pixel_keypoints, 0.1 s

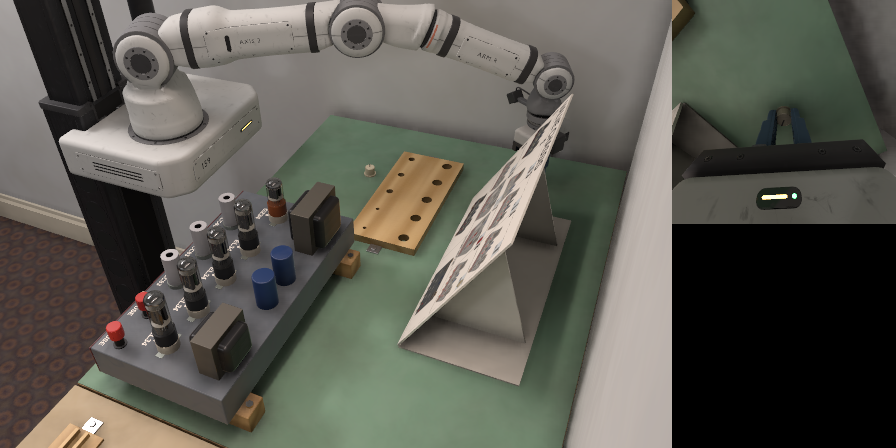R 413 -101 1335, 5 78 63, 83 -39 41, 19. Base. Camera 795, -6 -78 -62

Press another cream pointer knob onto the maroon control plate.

R705349499693427502700422496 B500500500
